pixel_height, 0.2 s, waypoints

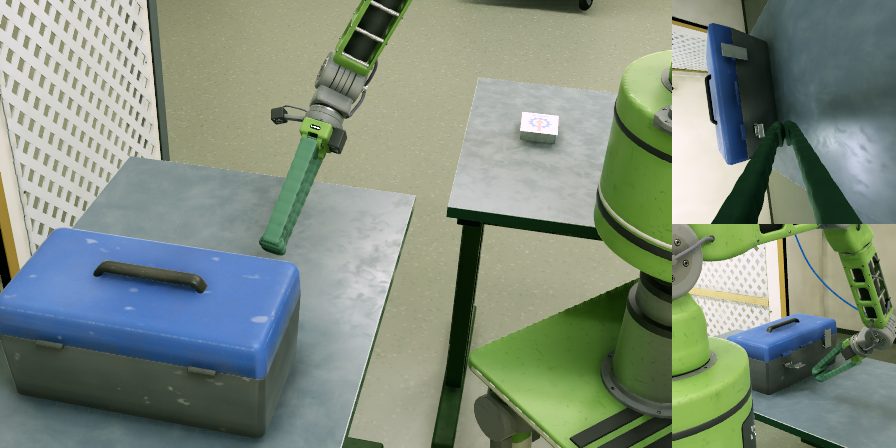R -81 934 1332, -34 61 -72, 13 79 60, 0. Camera 1029, 1 56 83, 100 -2 0

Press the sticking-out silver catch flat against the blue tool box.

R273245088500500500501
